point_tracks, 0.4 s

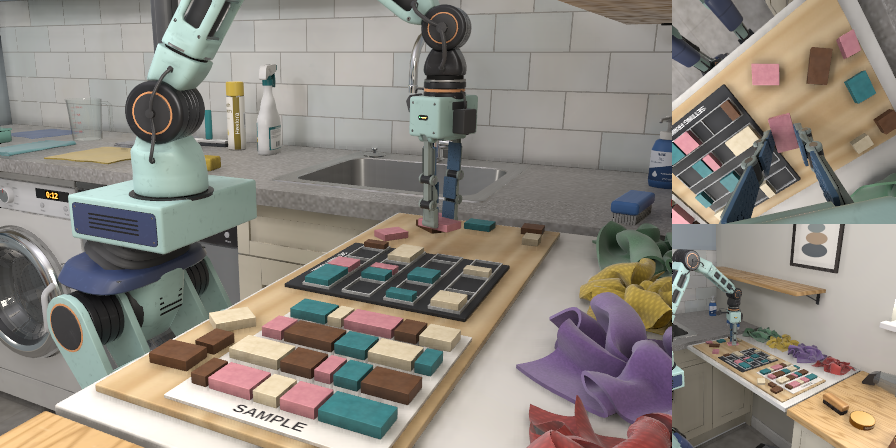R 167 -20 1031, 1 97 26, 75 -18 64, 35. Base. Camera 325, 0 -96 -26
0: (442.1, 135.2, 1.000)
1: (428.2, 213.1, 1.014)
2: (450.4, 207.4, 1.048)
base: (0.000, 0.000, 0.000)

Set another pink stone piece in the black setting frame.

0: (453.7, 142.5, 0.925)
1: (435.0, 224.2, 0.951)
2: (466.3, 222.2, 0.961)
